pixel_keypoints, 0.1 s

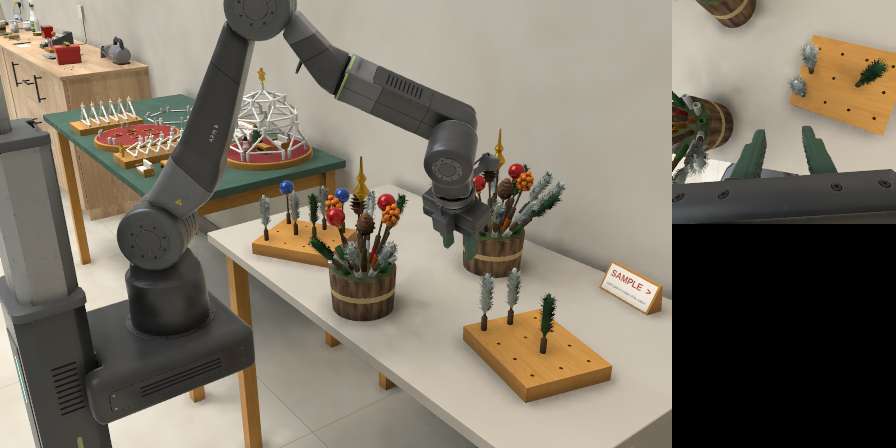R 222 40 1221, 19 67 72, 70 42 -58, 39. Base. Camera 756, -3 -92 -39

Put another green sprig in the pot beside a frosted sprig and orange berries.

R649464503638531496666550494 B500500500
